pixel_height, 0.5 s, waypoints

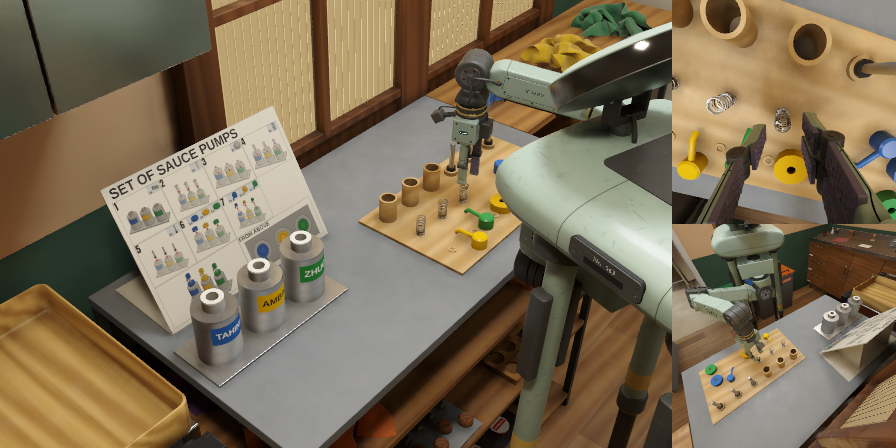R 265 953 1460, 0 100 0, 44 0 90, 37. Base. Camera 1042, -2 60 80, 100 3 0

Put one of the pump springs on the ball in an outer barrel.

R464184055501501500500 B500500500
